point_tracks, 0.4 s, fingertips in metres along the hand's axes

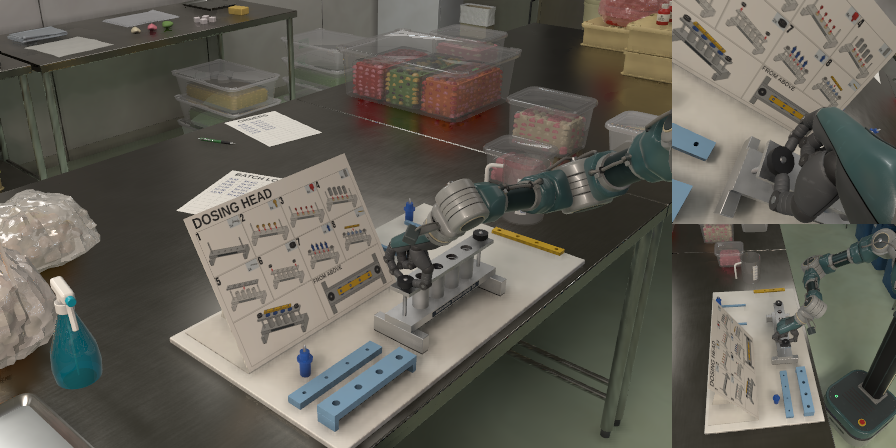R 134 113 1391, 1 89 46, -65 -34 68, 14, tips 14 26 107, 17 65 108, 6 45 62, -10 43 56, -22 42 51. Base. Camera 861, -1 -89 -45
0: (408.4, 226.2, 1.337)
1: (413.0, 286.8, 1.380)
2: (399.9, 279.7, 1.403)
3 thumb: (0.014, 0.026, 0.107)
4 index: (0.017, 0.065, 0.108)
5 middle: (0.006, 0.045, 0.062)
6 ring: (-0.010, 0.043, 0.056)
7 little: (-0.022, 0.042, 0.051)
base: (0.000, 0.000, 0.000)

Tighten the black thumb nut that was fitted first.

0: (408.0, 226.1, 1.336)
1: (409.9, 285.3, 1.384)
2: (402.2, 281.0, 1.398)
3 thumb: (0.022, 0.041, 0.100)
4 index: (0.020, 0.052, 0.101)
6 ring: (-0.010, 0.042, 0.056)
7 little: (-0.021, 0.041, 0.051)
